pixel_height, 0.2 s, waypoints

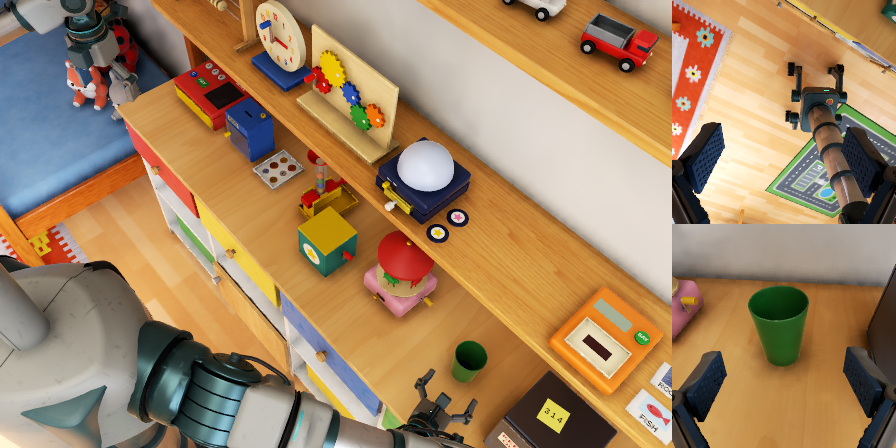R 284 1259 435, 59 31 75, 79 0 -62, 96. L -422 803 862, 0 100 0, 92 0 -39, 96. Base. Camera 1365, 2 82 57, 100 -2 0

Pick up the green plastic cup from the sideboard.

R452386104 L110089562 B500500500
